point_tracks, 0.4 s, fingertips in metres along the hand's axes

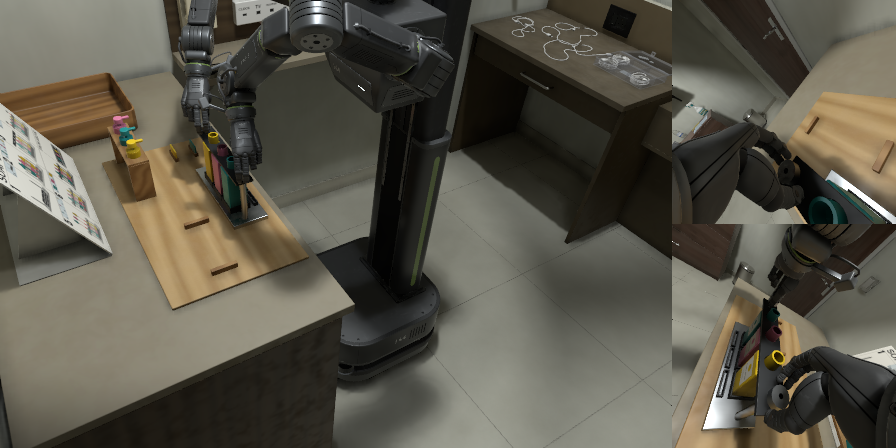R -327 -248 1377, -4 75 67, 1 67 -75, 34, tips 13 16 105, 20 62 106, 5 62 105, -8 34 55, -18 33 50. L -213 -115 1239, -5 75 66, -23 -65 72, 33, tips 13 -16 104, 20 -62 105, 6 -62 105, -8 -34 55, -18 -33 50. Base. Camera 1698, 4 -75 -66
0: (198.2, 79.9, 1.298)
1: (205.9, 118.3, 1.397)
2: (202.3, 129.7, 1.357)
3 thumb: (0.013, 0.016, 0.105)
4 index: (0.020, 0.062, 0.106)
5 middle: (0.005, 0.062, 0.105)
6 ring: (-0.008, 0.034, 0.055)
7 little: (-0.018, 0.033, 0.050)
10: (236.8, 125.6, 1.159)
11: (239.3, 164.9, 1.258)
12: (241.8, 178.8, 1.220)
13 thumb: (0.013, -0.016, 0.104)
14 index: (0.020, -0.062, 0.105)
15 middle: (0.006, -0.062, 0.105)
16 ring: (-0.008, -0.034, 0.055)
17 little: (-0.018, -0.033, 0.050)
base: (0.000, 0.000, 0.000)

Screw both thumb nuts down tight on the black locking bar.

0: (198.4, 79.7, 1.298)
1: (205.9, 119.4, 1.393)
2: (202.8, 128.3, 1.362)
3 thumb: (0.013, 0.022, 0.105)
4 index: (0.019, 0.056, 0.106)
5 middle: (0.005, 0.057, 0.105)
7 little: (-0.018, 0.033, 0.049)
10: (236.7, 125.7, 1.159)
11: (239.8, 166.0, 1.255)
12: (241.3, 177.8, 1.222)
13 thumb: (0.013, -0.020, 0.104)
14 index: (0.020, -0.058, 0.105)
15 middle: (0.006, -0.058, 0.105)
17 little: (-0.018, -0.033, 0.049)
